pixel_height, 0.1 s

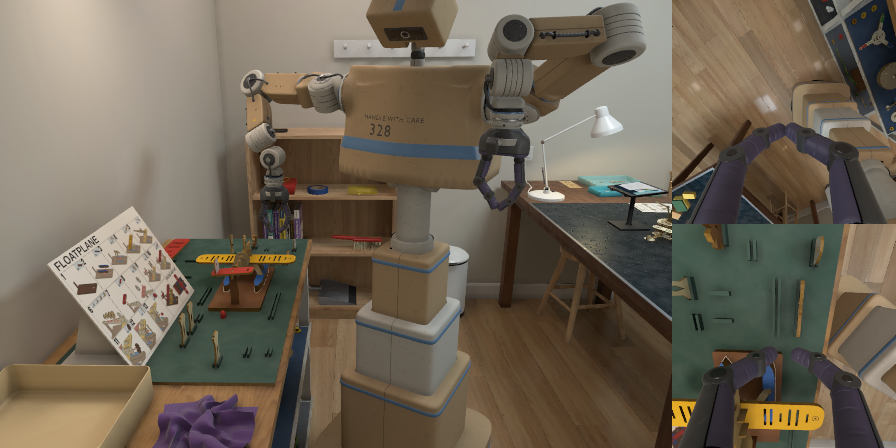R -201 535 1583, 0 100 0, 100 0 -3, 14, tips 0 -15 146, 0 15 146. L 316 275 958, 0 100 0, -85 0 52, 0, tips 0 9 145, 0 -5 146. Base. Camera 667, 0 31 95, 100 1 0

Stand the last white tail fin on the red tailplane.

R275227132500500500499t500500500i500500500 L498201393500500500501t500498499i500504498 B463477501
